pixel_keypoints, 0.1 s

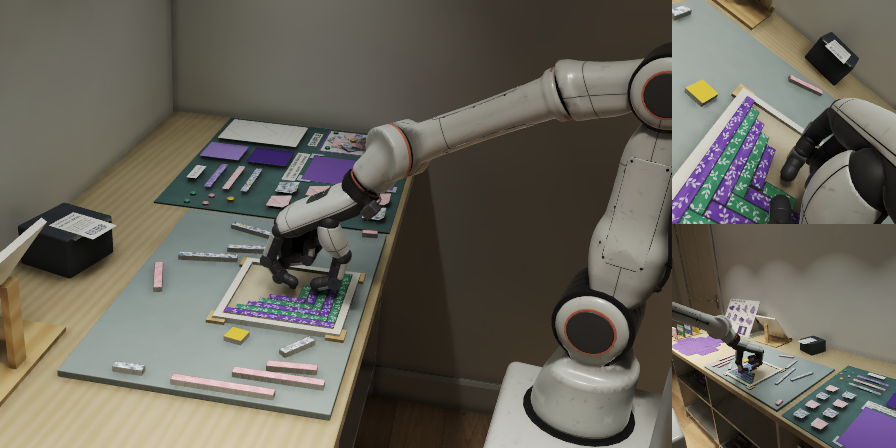R -54 108 1508, -5 90 43, -97 -15 19, 8, tips 24 44 155, 25 86 157, 9 63 92, -15 60 82, -31 58 74. Base. Camera 782, 6 -90 -43

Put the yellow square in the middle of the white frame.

R468491495479593494452586496t499488502i498514499m500500508r500498508l500498506 B500500500
